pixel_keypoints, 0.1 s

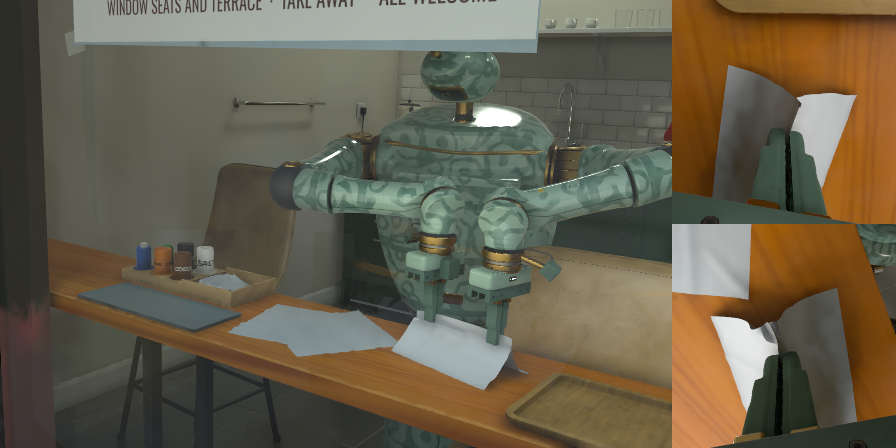R 177 166 1319, -4 98 19, 76 -10 64, 2. L 269 190 1213, -5 98 19, -77 9 -64, 2. Base. Camera 474, 4 -98 -19

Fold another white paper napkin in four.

R604524503596619505602617502 L668548504659652506665649503 B500500500
